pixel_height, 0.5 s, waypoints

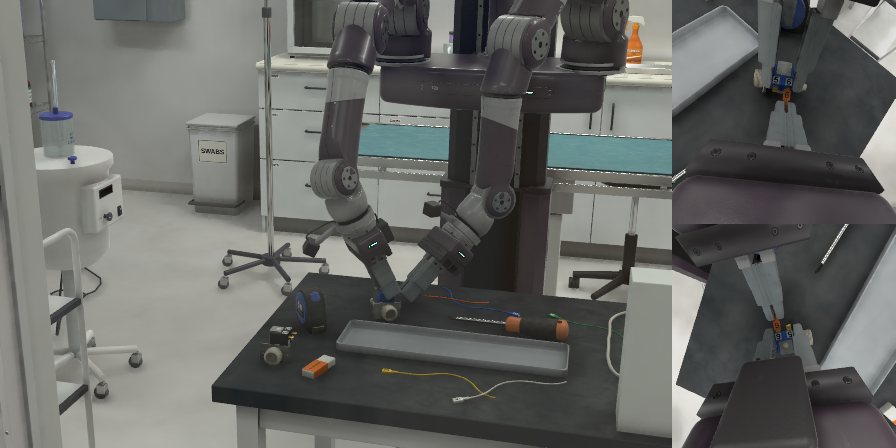R 91 580 1497, 41 90 14, 33 0 -95, 27. L 131 598 1520, -67 71 -24, -33 0 94, 3. Base. Camera 631, 0 30 95, 100 0 0

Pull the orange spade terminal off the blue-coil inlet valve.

R387286050500500500490 L408290034499501501516 B500500500
